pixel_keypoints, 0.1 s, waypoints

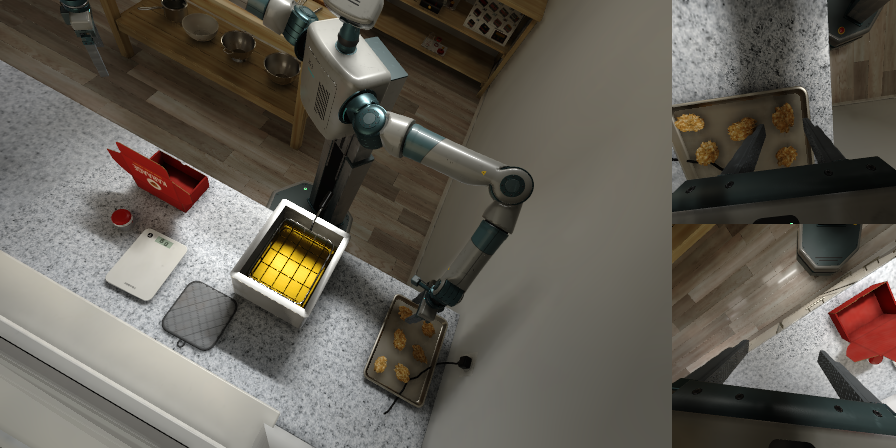R -763 -541 1097, -21 44 87, 36 87 -35, 128. L 276 312 1215, -21 45 87, 44 -75 49, 69. Base. Camera 1214, 20 -44 -87

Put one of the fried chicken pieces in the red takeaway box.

R249197500 L584621530574619525566645531 B500500500
